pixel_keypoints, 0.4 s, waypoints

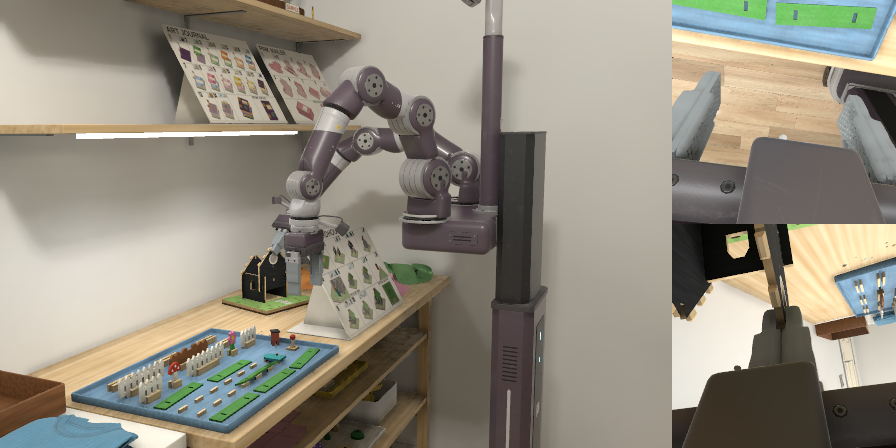R -194 81 2122, -47 78 -42, 74 9 -67, 5. L -68 137 1532, 1 99 14, 43 -13 89, 94. Base. Camera 550, -1 -99 -14

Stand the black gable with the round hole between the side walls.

R456494500436538499439539502 L466512501477582501455598501 B500500500
